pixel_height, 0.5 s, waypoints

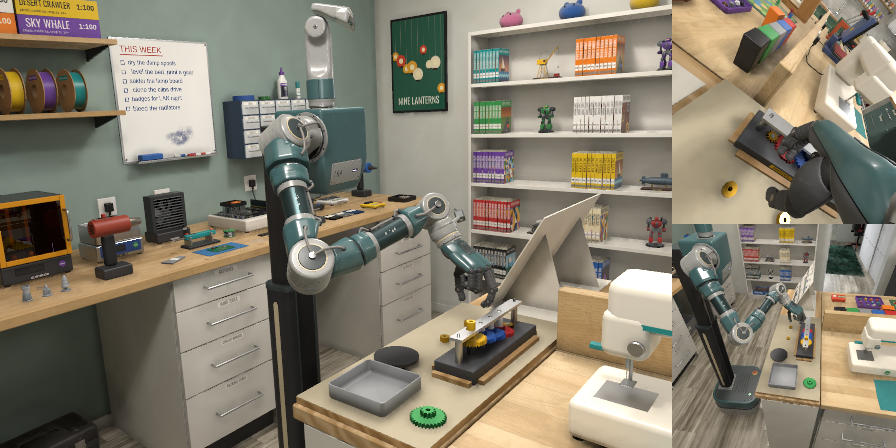R 295 444 1237, -1 100 1, 75 1 -66, 44, tips 15 18 124, 24 76 126, 6 76 126, -10 40 66, -22 39 60. Base. Camera 550, -1 20 98, 100 5 0

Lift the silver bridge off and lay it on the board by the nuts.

R485305123500500500501t500500501i500500500m500500500l500500500
